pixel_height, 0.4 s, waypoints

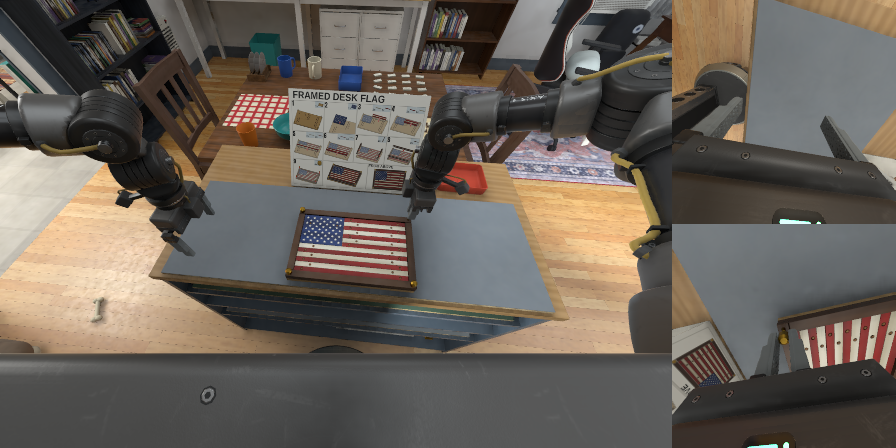R 216 552 411, 0 100 0, -10 0 -99, 15. L -337 503 318, 0 100 0, 10 0 99, 110. Base. Head 0 56. Camera 636, 0 83 56, 100 0 0

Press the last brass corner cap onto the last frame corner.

R409215067500500500485 L199229134500499500500 B500500500
